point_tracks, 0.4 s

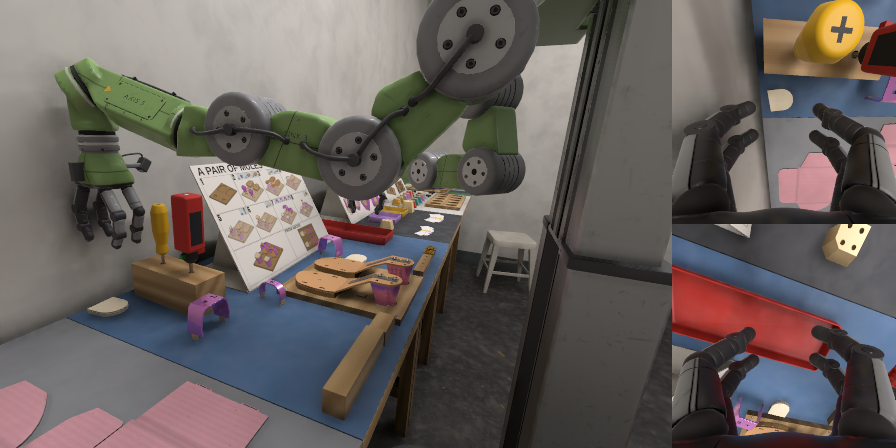R 101 -52 1168, -4 96 26, 100 6 -7, 62, tips 18 -39 147, 18 39 147, -18 39 147, -18 -39 146. L -411 20 628, -3 97 26, 90 14 -42, 63, tips 18 39 147, 18 -40 147, -18 -39 146, -18 40 146. Base. Camera 347, 4 -97 -26
0: (366.5, 172.5, 1.137)
1: (352.4, 207.1, 1.171)
2: (376.4, 208.3, 1.165)
3: (0.018, -0.039, 0.147)
4: (0.018, 0.039, 0.147)
5: (-0.018, 0.039, 0.147)
6: (-0.018, -0.039, 0.146)
10: (101.7, 168.0, 0.597)
11: (125.8, 237.2, 0.610)
12: (97.7, 230.4, 0.645)
13: (0.018, 0.039, 0.147)
14: (0.018, -0.040, 0.147)
15: (-0.018, -0.039, 0.146)
16: (-0.018, 0.040, 0.146)
base: (0.000, 0.000, 0.000)

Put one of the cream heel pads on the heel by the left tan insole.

0: (366.6, 172.5, 1.137)
1: (352.5, 207.0, 1.171)
2: (376.7, 208.3, 1.165)
6: (-0.018, -0.040, 0.146)
10: (97.1, 219.1, 0.608)
11: (123.2, 284.8, 0.628)
12: (90.0, 277.3, 0.652)
14: (0.018, -0.039, 0.147)
15: (-0.018, -0.040, 0.146)
16: (-0.018, 0.039, 0.146)
